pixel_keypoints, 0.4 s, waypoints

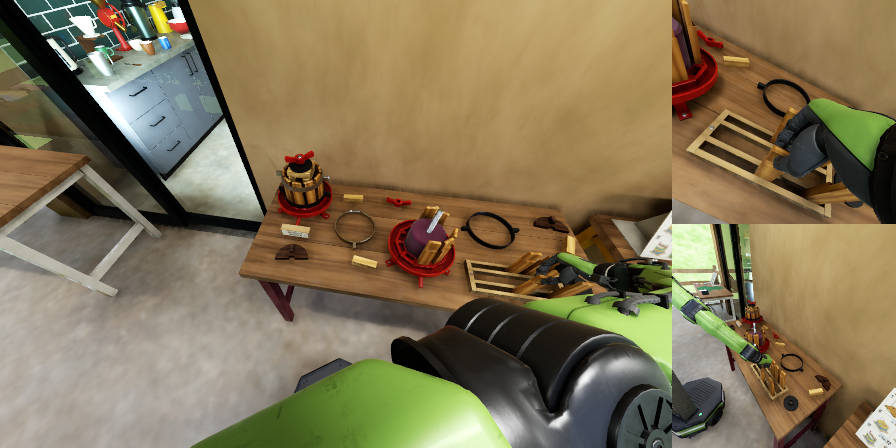R 640 164 690, -19 63 75, 17 -74 66, 6, tips 15 35 124, 24 55 125, 7 56 126, -10 41 61. Base. Head -23 53. Camera 788, 0 -61 -80

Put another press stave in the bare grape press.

R749545485709579491706572482t501513496i499494497m500493497r500500497 B500500500 E500500
